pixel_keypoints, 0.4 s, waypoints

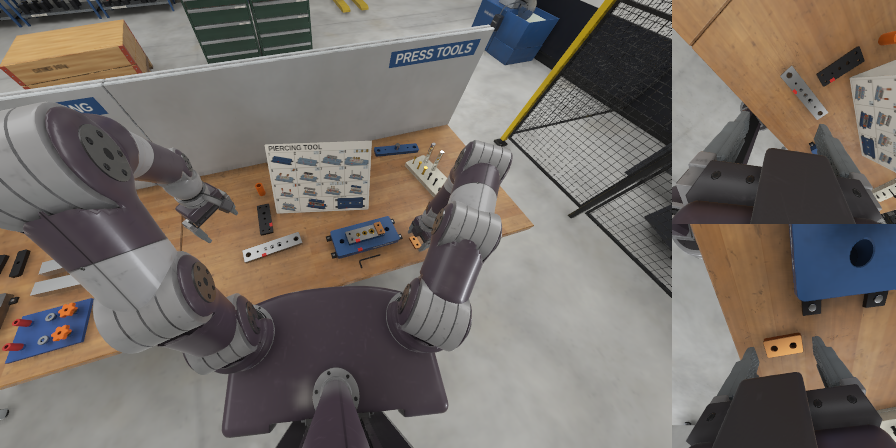R 335 64 926, 0 50 87, -34 -81 47, 78. L -331 0 637, -1 50 87, 50 -75 43, 94. Base. Camera 863, 0 -50 -86

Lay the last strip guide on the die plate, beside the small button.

R589503516585539515573510514 L361461500 B500500500
